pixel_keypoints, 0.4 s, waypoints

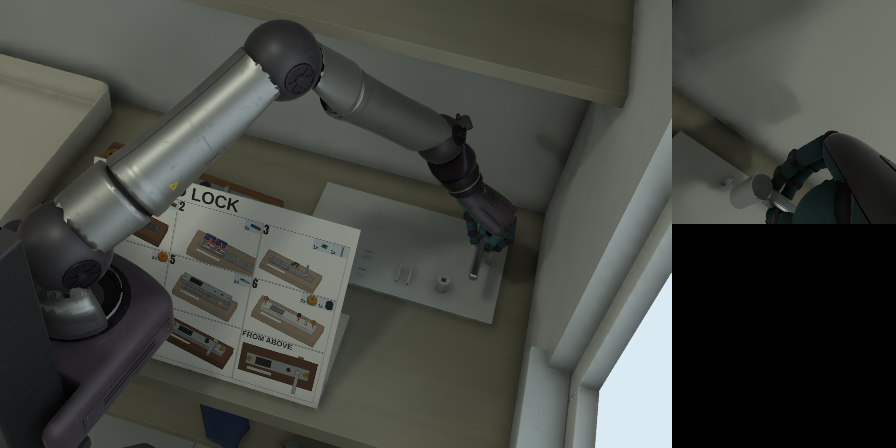R 254 28 1416, -9 68 73, 95 27 -14, 10, tips 15 34 124, 25 59 125, 8 59 125, -10 41 58, -21 40 53. Base. Camera 1938, 9 -68 -73

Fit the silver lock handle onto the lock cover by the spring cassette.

R604435469586509471596514472t504531486i496484494m498484492r500501498l500500500 B500500500
